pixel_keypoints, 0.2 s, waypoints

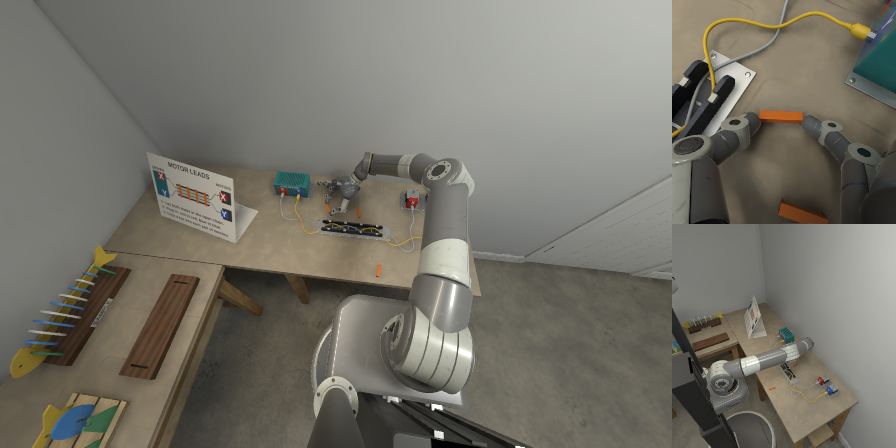R -26 -89 1074, -61 57 55, -33 -81 48, 48, tips 0 -40 175, 30 126 156, 0 31 179, -30 126 156. Base. Camera 1693, 0 -53 -85

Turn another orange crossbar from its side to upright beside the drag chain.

R509447502495478505491465498t500499500i500500500m500499500r500502498 B500500499
